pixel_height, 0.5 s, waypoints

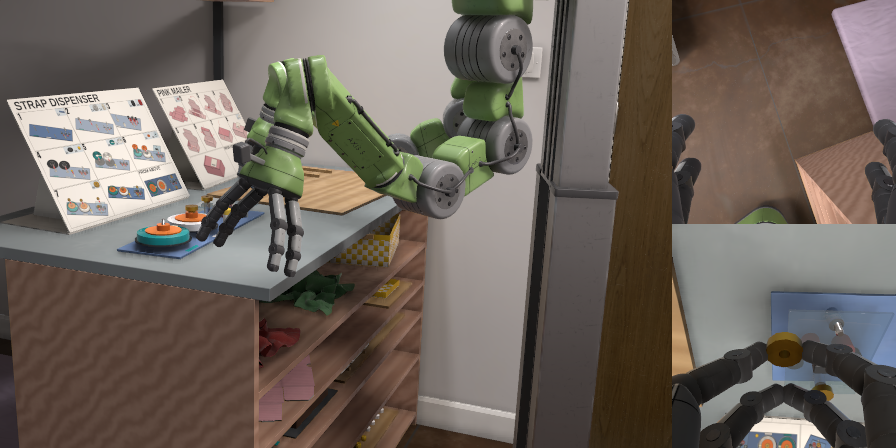R -191 362 1860, -32 94 9, -26 0 -97, 20, tips 18 -17 146, 18 19 146, -18 4 146, -18 -6 146. L -119 316 1100, -33 91 -26, -75 -8 66, 126, tips 18 74 147, 18 -74 147, -18 -74 147, -18 74 147. Base. Camera 449, 1 24 97, 100 -3 0

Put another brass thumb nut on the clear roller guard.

R237187075499487500485t500510496i500485494m500485492r500515493 L245249133500500500500 B500500500
